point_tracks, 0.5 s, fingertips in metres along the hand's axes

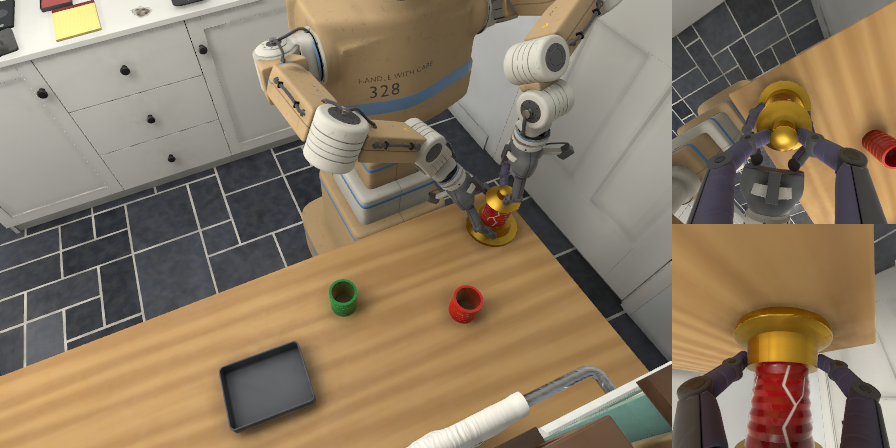R 362 -15 993, 71 53 45, 26 -80 53, 72, tips 0 -46 146, 0 42 146. L 360 -69 910, 5 56 83, -4 83 -56, 25, tips 0 21 145, 0 -20 146. Base. Camera 860, -5 -56 -82
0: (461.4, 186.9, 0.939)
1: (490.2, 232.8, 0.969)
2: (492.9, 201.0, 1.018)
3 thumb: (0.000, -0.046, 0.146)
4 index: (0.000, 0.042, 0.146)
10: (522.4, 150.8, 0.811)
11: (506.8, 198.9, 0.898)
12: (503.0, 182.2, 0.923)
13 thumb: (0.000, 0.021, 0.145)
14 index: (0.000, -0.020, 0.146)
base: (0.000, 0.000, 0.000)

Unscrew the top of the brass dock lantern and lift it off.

0: (461.7, 187.0, 0.939)
1: (490.8, 230.3, 0.973)
2: (493.0, 203.7, 1.014)
3 thumb: (0.000, -0.008, 0.137)
4 index: (0.000, -0.012, 0.125)
10: (523.5, 150.7, 0.810)
11: (513.4, 192.7, 0.904)
12: (499.2, 188.0, 0.913)
13 thumb: (0.000, 0.004, 0.139)
14 index: (0.000, 0.004, 0.136)
